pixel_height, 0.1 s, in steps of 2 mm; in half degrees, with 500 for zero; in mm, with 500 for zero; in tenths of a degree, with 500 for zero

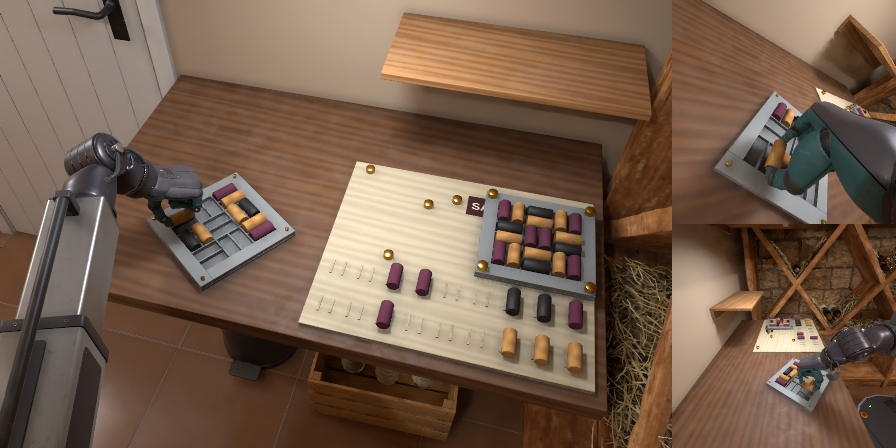R -281 813 738, -1 100 0, 78 1 63, 20, tips 15 16 122, 15 70 123, 7 32 70, -8 28 65, -17 31 56. Base. Camera 1725, 0 75 66, 100 0 0

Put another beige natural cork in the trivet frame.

R184215450500500500485t501514497i501487498m500500500r500500499l500500501 B500500500
